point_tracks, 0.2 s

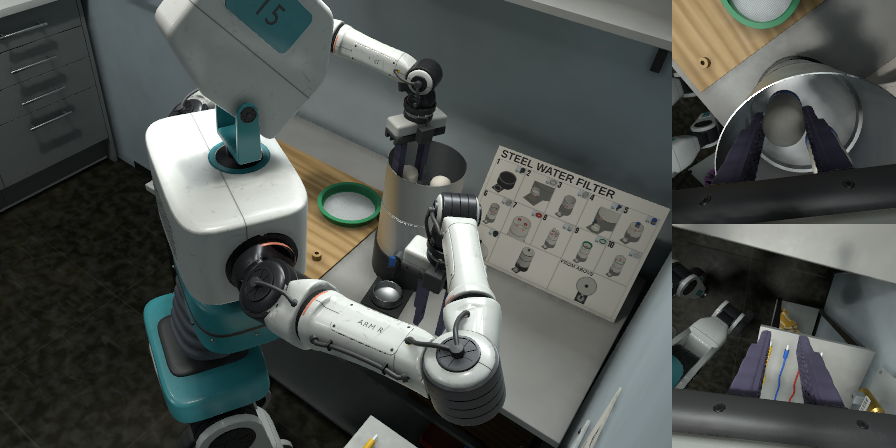R 170 177 1089, -5 75 66, 84 39 -38, 32. L 167 -110 1414, -6 75 66, 89 -26 37, 46. Base. Camera 1119, 5 -75 -66
0: (440.0, 275.1, 1.010)
1: (416.0, 314.6, 1.099)
2: (442.0, 327.7, 1.079)
10: (413.8, 132.9, 1.334)
11: (418.3, 172.9, 1.426)
12: (394.3, 179.4, 1.401)
base: (0.000, 0.000, 0.000)

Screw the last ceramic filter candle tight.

0: (440.1, 275.1, 1.010)
1: (416.1, 314.6, 1.099)
2: (442.1, 327.8, 1.079)
10: (413.6, 133.4, 1.336)
11: (418.2, 177.4, 1.416)
12: (394.4, 176.2, 1.414)
